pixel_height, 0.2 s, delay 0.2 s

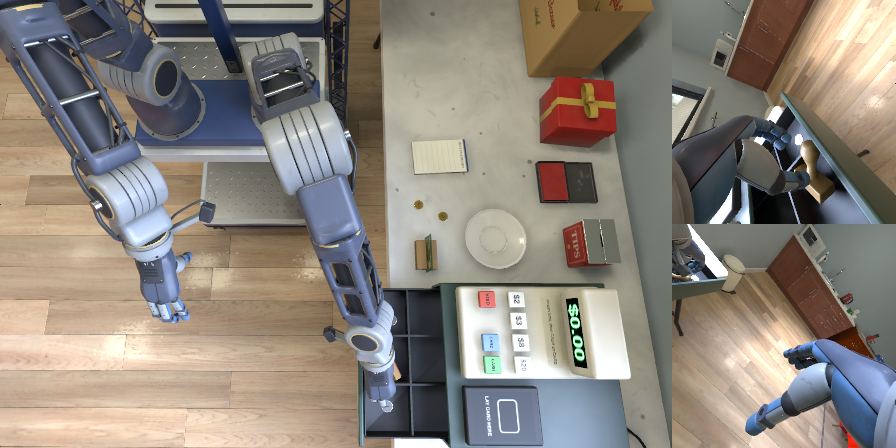R -258 674 62, 0 100 0, 0 0 -100, 81, tips 13 -10 103, 18 89 104, 3 90 105, -11 90 102. L 83 877 -107, 19 98 0, -7 1 100, 43, tips 13 -12 104, 20 -67 105, 5 -67 105, -8 -34 55. Camera 974, -1 97 24, 100 1 0

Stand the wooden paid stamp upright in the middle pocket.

R184285299500500500500 L371378075501495501501t500501500i500499500m500500500r500500500
